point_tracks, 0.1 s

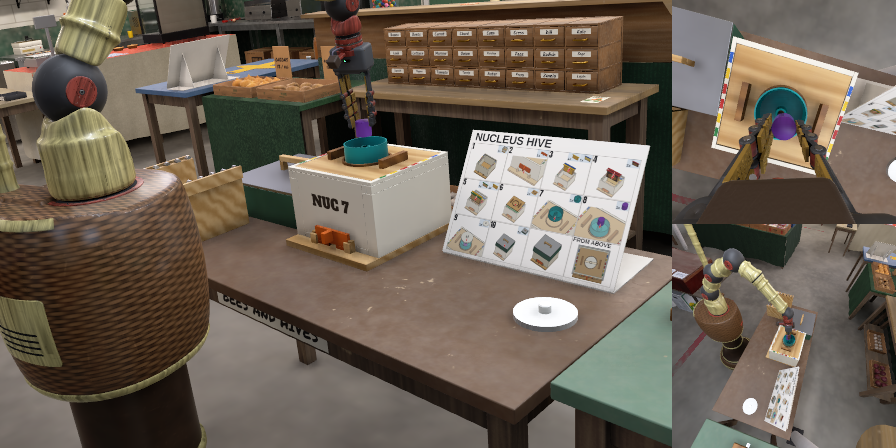R 65 -262 1724, 18 87 45, 87 8 -49, 37. Base. Camera 676, -12 -93 -35
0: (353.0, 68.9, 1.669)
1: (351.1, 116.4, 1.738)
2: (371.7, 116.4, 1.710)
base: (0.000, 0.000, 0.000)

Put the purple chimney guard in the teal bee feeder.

0: (352.5, 70.3, 1.680)
1: (351.7, 117.3, 1.748)
2: (370.5, 117.3, 1.722)
